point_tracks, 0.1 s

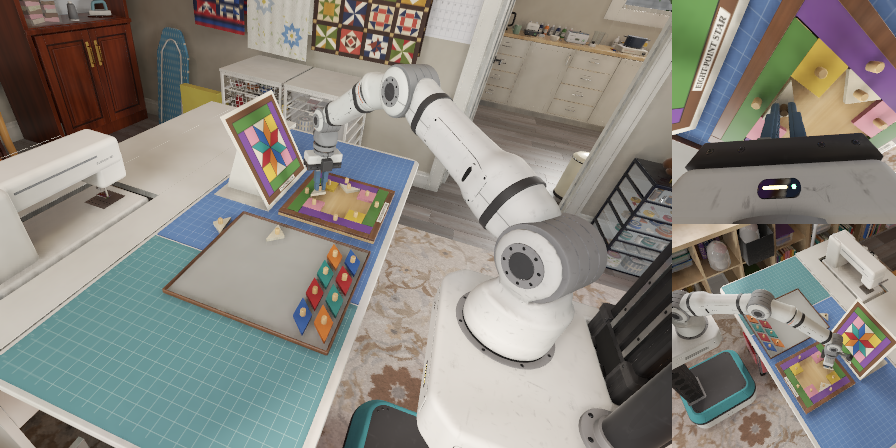R -53 -125 1186, -12 79 60, 92 -13 37, 12. Base. Camera 662, 12 -80 -59
0: (322.7, 151.4, 1.115)
1: (314.3, 185.3, 1.181)
2: (323.4, 184.4, 1.192)
base: (0.000, 0.000, 0.000)

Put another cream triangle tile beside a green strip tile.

0: (322.6, 152.3, 1.117)
1: (315.9, 186.0, 1.185)
2: (321.6, 185.4, 1.192)
